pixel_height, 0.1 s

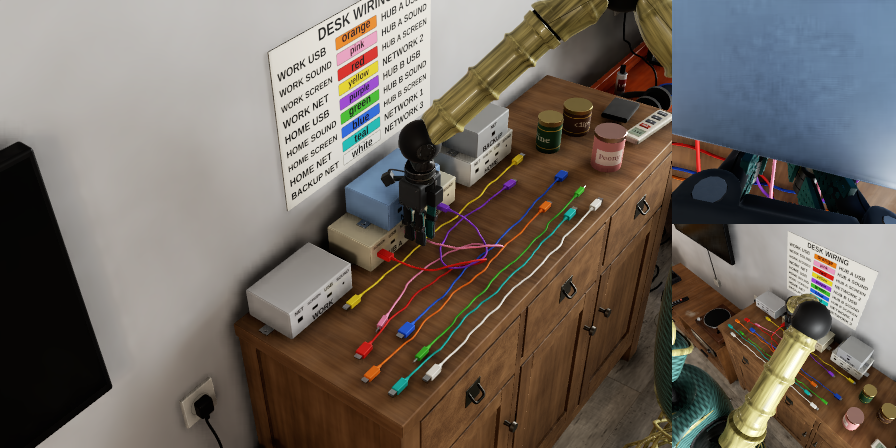R 110 1159 1439, 0 100 0, 65 0 76, 20. Camera 1211, -4 62 79, 100 6 0

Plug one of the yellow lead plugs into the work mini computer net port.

R419229056
